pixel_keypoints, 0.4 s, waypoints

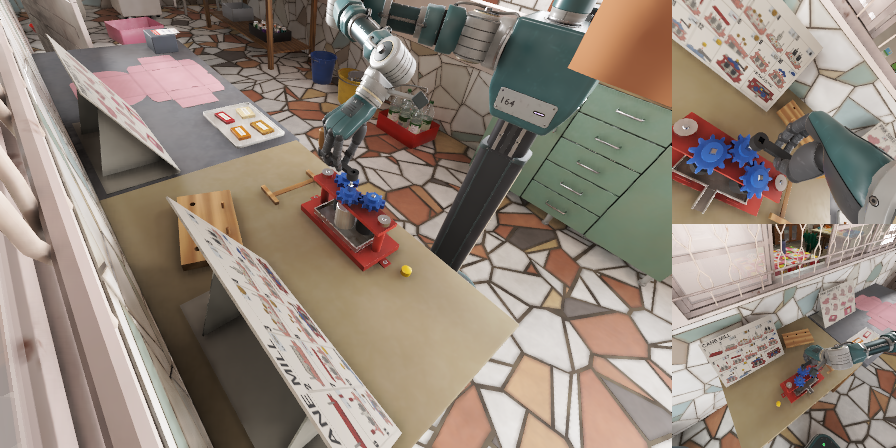R 11 -137 712, -16 68 72, -76 37 -52, 10, tips 15 35 124, 24 59 125, 5 60 125, -10 43 56, -22 42 51. Base. Camera 592, 11 -70 -71

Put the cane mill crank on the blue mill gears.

R514333505508406501501410509t504529487i496484494m500485493r500500500l501499501 B500500500
